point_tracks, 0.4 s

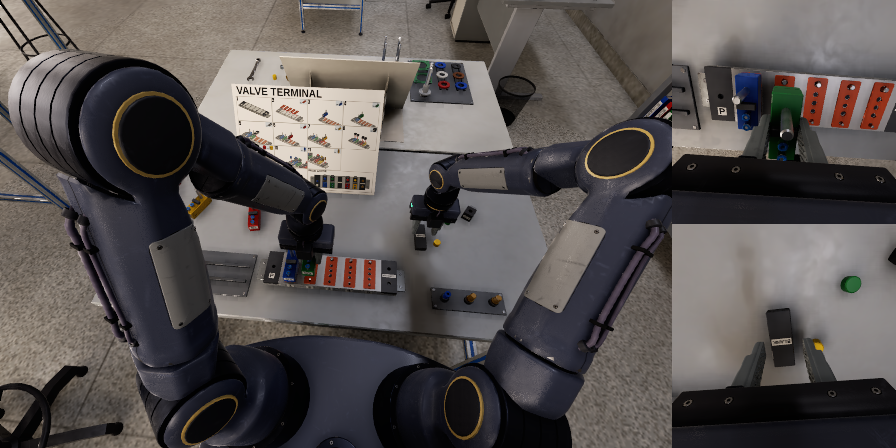R 242 15 815, 0 55 84, 100 8 -5, 43. L -61 80 703, -1 55 84, 99 9 -5, 30. Base. Head 6 57. Camera 736, 0 -55 -84
0: (435.8, 202.1, 0.714)
1: (411.7, 227.7, 0.817)
2: (435.0, 229.6, 0.813)
10: (305.4, 230.0, 0.602)
11: (319.6, 257.7, 0.701)
12: (298.8, 255.6, 0.704)
base: (0.000, 0.000, 0.000)
head: (0.098, 0.990)

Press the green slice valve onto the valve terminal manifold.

0: (435.5, 202.1, 0.715)
1: (411.5, 227.6, 0.817)
2: (434.8, 229.6, 0.813)
10: (305.8, 239.2, 0.635)
11: (313.8, 263.9, 0.735)
12: (305.8, 263.2, 0.736)
